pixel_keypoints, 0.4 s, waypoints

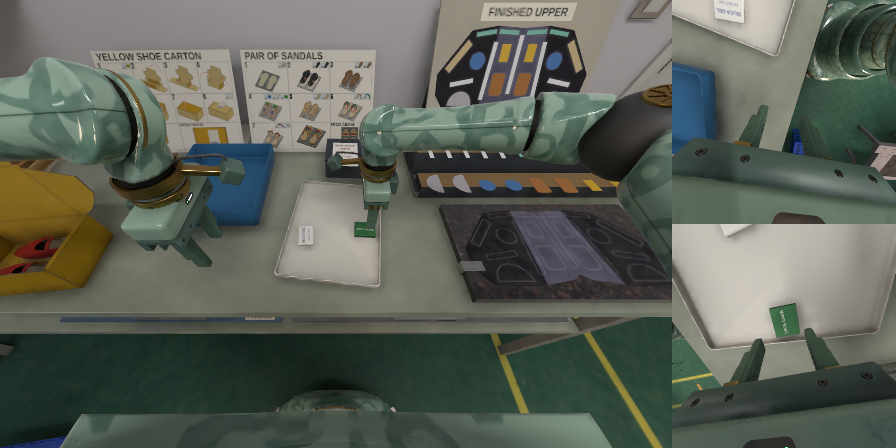R 81 -25 550, 1 63 78, 2 -78 63, 56. L -205 34 368, 1 62 78, 0 78 -62, 44. Base. Head 0 52. Camera 495, 0 -61 -79

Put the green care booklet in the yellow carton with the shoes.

R535431541530508533529469537 L328449499 B500500500 E501500
